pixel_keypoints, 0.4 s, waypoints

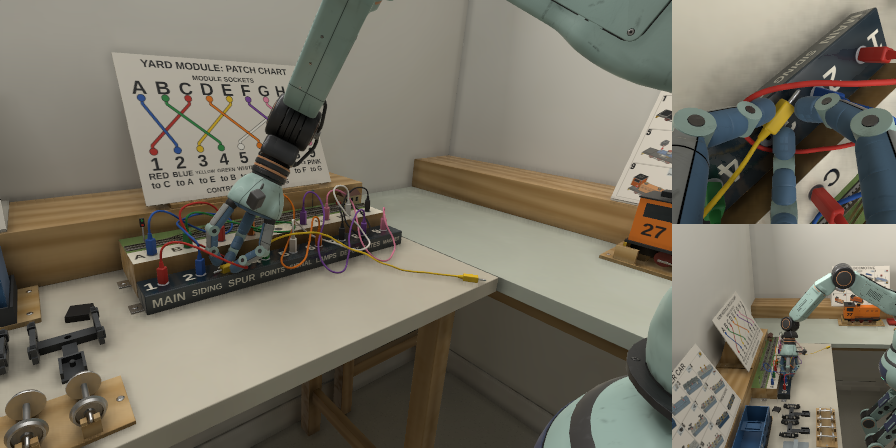R -178 60 648, -43 90 1, -85 -41 33, 17, tips 0 -16 146, 15 9 146, -14 8 146. Base. Camera 326, 4 -94 -33

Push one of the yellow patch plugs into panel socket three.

R423438490402545488382528492t500495502i501501501m496501501 B499500500
